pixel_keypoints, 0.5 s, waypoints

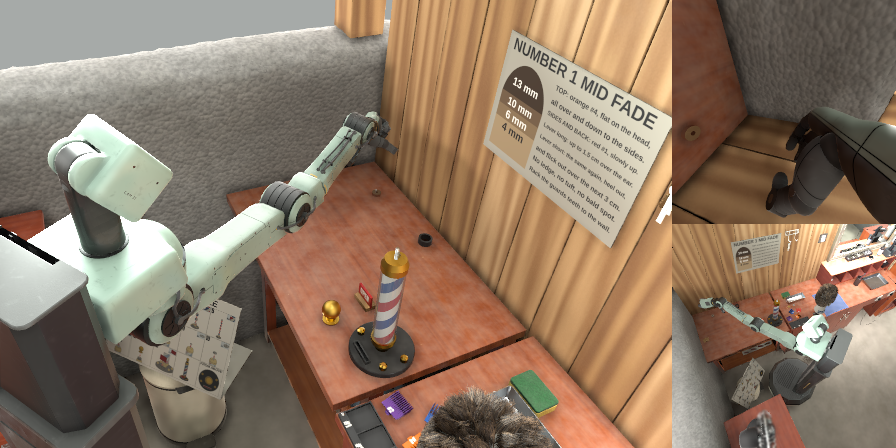R 164 -250 1694, 71 28 64, -39 -60 70, 25, tips 22 25 129, 22 87 131, 8 52 90, -13 49 80. Base. Camera 1836, 5 -77 -64

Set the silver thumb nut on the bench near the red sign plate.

R522407547551433543543420546t500499501m499500500r500500500 B500500500
